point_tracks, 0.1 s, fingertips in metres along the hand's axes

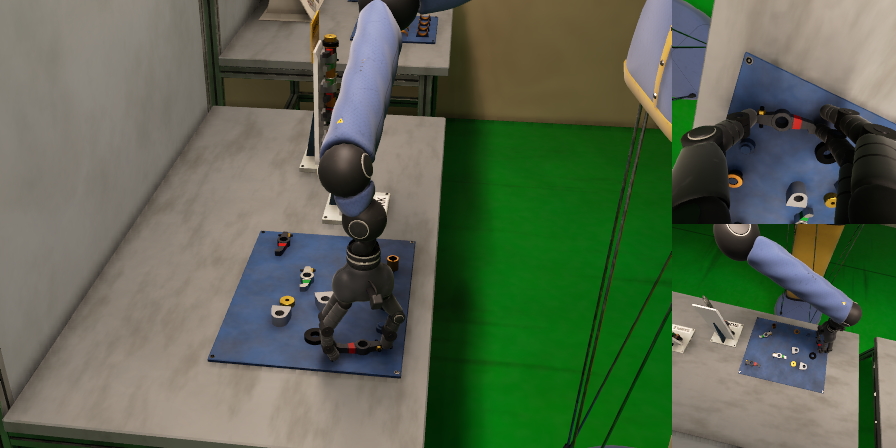R 48 218 1593, 0 86 51, -97 12 -19, 81, tips 0 -48 181, 15 57 178, -15 55 182. Base. Camera 1022, 0 -86 -51
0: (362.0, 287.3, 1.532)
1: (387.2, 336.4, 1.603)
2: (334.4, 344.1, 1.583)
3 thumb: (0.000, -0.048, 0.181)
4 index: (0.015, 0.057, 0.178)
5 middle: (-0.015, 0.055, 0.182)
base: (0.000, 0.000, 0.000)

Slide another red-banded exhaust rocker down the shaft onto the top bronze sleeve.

0: (361.7, 284.7, 1.529)
1: (383.3, 334.6, 1.598)
2: (338.1, 341.2, 1.582)
3 thumb: (0.000, -0.040, 0.181)
5 middle: (-0.015, 0.044, 0.183)
